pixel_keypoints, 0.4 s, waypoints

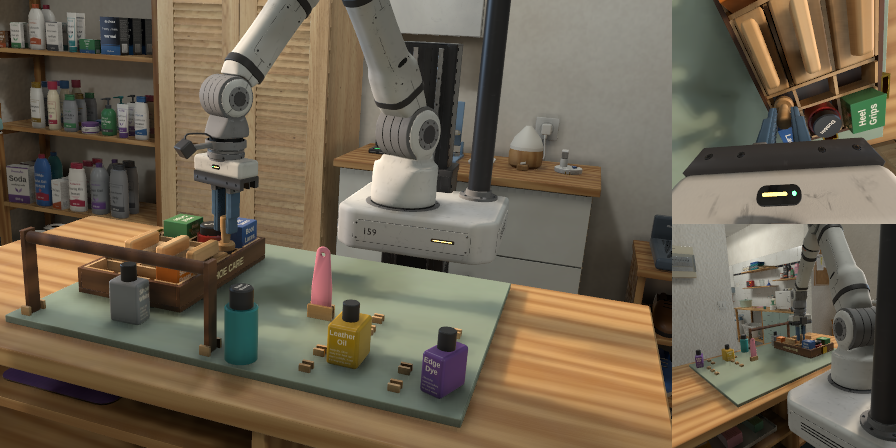R -194 1 1207, -5 96 27, -81 -20 55, 19. Base. Camera 440, 5 -96 -27

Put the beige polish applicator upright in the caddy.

R390410502396512504383506501 B500500500
